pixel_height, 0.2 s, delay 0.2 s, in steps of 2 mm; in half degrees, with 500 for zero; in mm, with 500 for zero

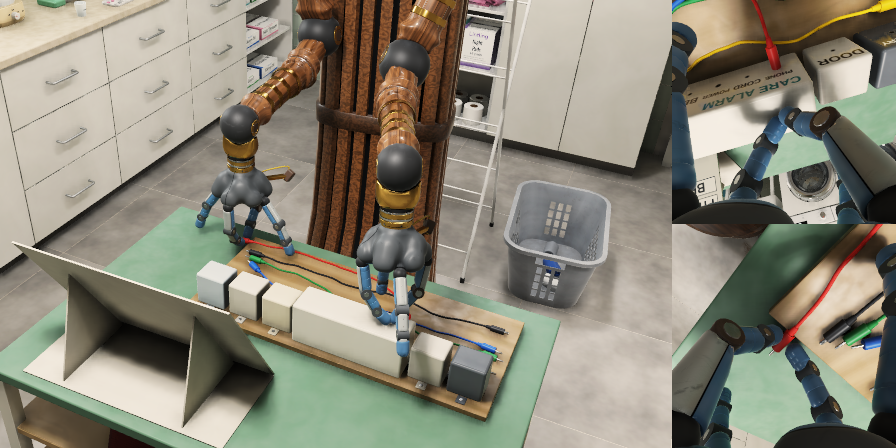R -167 970 1422, 1 100 -1, -43 0 -90, 11, tips 0 -16 178, 119 0 176, 0 15 178, -119 0 176. L 143 880 1051, 2 98 -21, 100 -1 9, 0, tips 0 6 178, 116 0 177, 0 -9 178, -119 0 176. Camera 1854, 3 55 84, 100 -5 0

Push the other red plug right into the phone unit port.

R243238438502500503509t500496501i524500485m500504501r475500483 L389320480500500501500t500494497i500500500m500510495r502500501
